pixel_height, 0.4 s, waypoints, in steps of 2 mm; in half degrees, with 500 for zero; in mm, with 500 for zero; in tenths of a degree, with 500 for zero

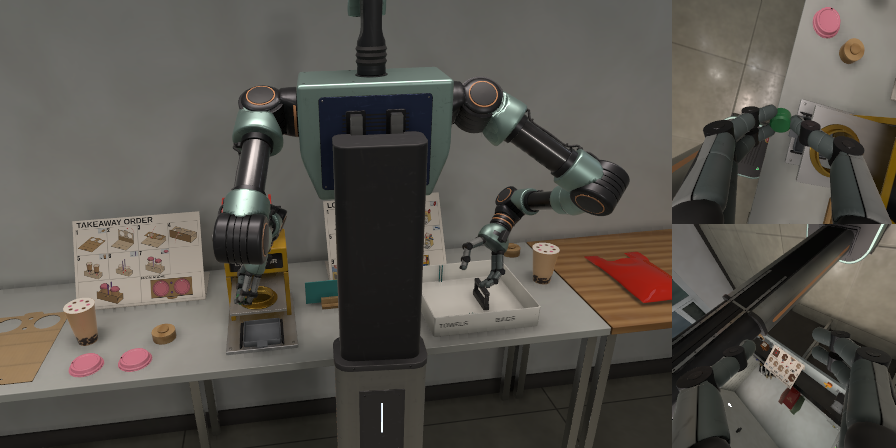R 342 728 1251, -53 59 -61, 75 66 -2, 63, tips 0 -41 145, 12 39 147, -12 40 147. L -273 762 1229, -40 92 -4, -33 -10 94, 13, tips 0 14 144, 12 -15 146, -12 -17 146. Base. Camera 1760, -1 42 91, 100 3 0

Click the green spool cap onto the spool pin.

R475273516500500500501t500500500i500501500m500501500 L240295500500500500487t500474486i500522490m500523490 B496382499
